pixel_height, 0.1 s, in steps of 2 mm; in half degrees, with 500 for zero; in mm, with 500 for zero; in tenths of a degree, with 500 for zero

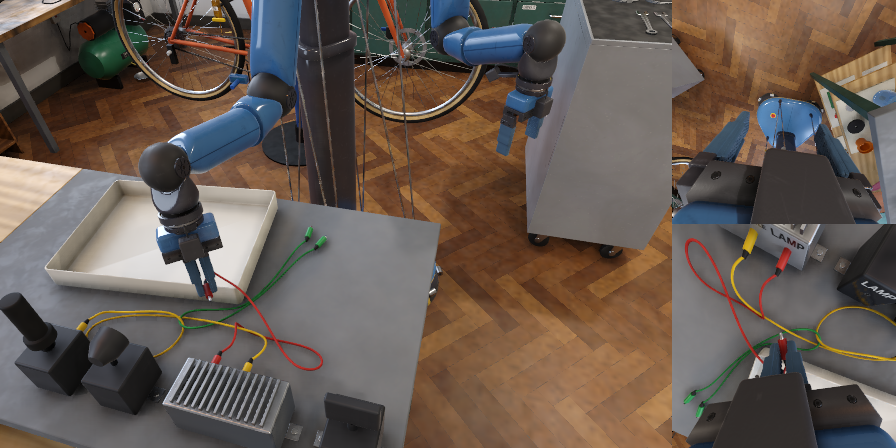R -255 625 523, 11 96 -26, -93 1 -37, 11. L 385 592 892, 0 100 0, -79 0 -61, 94. Base. Camera 1573, -3 68 73, 100 4 0

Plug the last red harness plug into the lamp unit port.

R181297471498532501489 L517139491 B500500500
